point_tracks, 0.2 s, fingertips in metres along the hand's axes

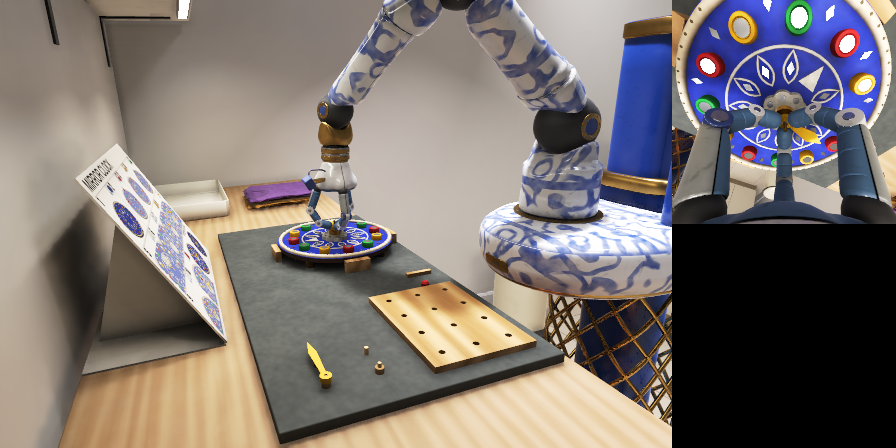R -1 11 966, 0 97 26, -41 -24 88, 9, tips 0 -12 132, 12 7 132, -10 6 132. Base. Camera 1176, -4 -95 -29
0: (334.3, 173.5, 0.934)
1: (337.1, 229.7, 0.953)
2: (331.7, 226.4, 0.979)
3 thumb: (0.000, -0.012, 0.132)
4 index: (0.012, 0.007, 0.132)
5 middle: (-0.010, 0.006, 0.132)
base: (0.000, 0.000, 0.000)

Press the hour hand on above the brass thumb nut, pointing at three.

0: (334.5, 178.8, 0.938)
1: (338.3, 235.3, 0.952)
2: (331.1, 230.8, 0.986)
3 thumb: (0.000, 0.011, 0.110)
4 index: (-0.017, -0.010, 0.099)
5 middle: (0.018, -0.011, 0.098)
